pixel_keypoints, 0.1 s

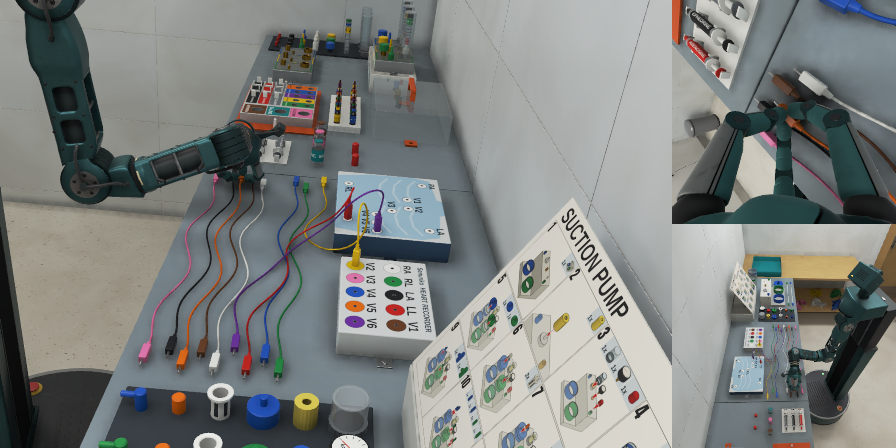R -204 -110 1580, -5 43 90, -8 90 -43, 5, tips 0 -5 150, 12 7 152, -12 7 152. Base. Camera 705, 9 -87 -48

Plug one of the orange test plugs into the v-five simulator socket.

R402370495407409495405420496t500504497i489493494m511493494 B500500500
